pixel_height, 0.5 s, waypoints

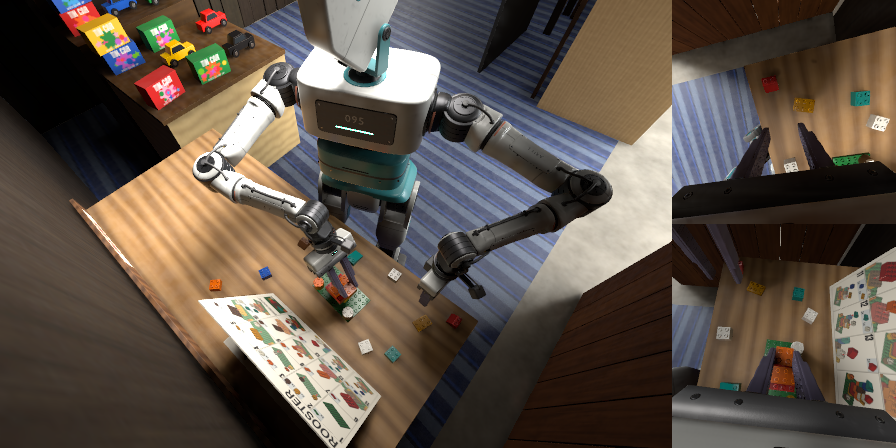R -3 834 327, 30 90 -31, -73 0 -68, 30. L 225 855 313, 0 100 0, -73 0 -68, 51. Base. Camera 938, -4 84 54, 100 4 0

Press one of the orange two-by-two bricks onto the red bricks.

R347288095500500500470 L430293083 B500500500
